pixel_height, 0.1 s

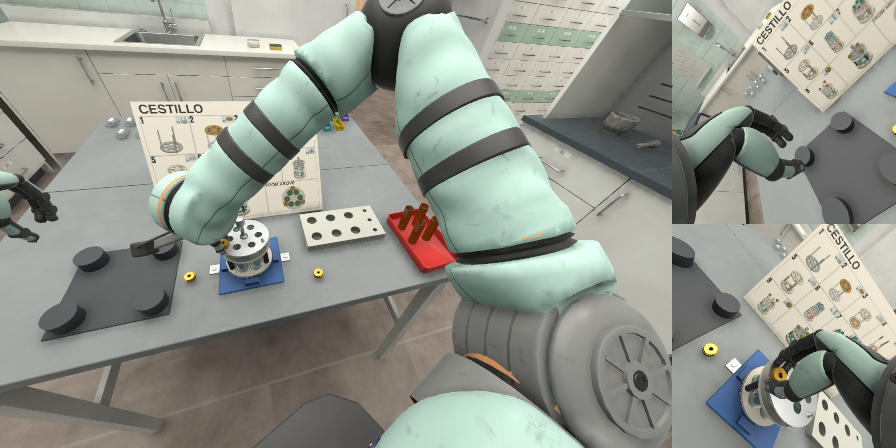R -191 379 297, 0 100 0, -35 0 94, 19, tips 13 24 105, 20 55 105, 6 56 105. L -418 293 243, 1 100 0, 30 0 -95, 28, tips 13 -19 105, 20 -59 106, 5 -60 106. Base. Camera 494, 7 71 70, 100 -10 0

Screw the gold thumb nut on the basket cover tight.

R221242115499450501502t500500500i500500500m500500500 L037223202500500500500t500500500i500500500m500500500 B500500500
